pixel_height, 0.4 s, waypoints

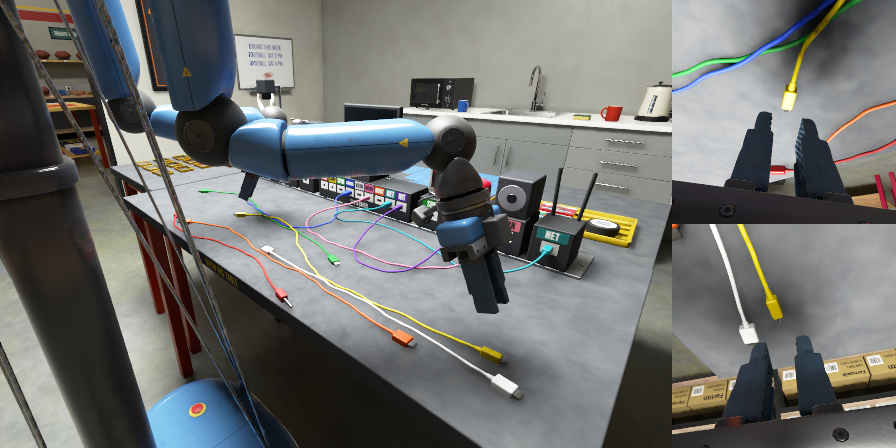R 213 286 406, 29 91 -31, 73 0 69, 22. L -261 306 957, -42 90 4, -9 0 -100, 22. Base. Camera 377, 0 39 92, 100 1 0

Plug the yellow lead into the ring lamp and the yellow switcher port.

R484323054500498500500 L243199053500500500500 B500500500
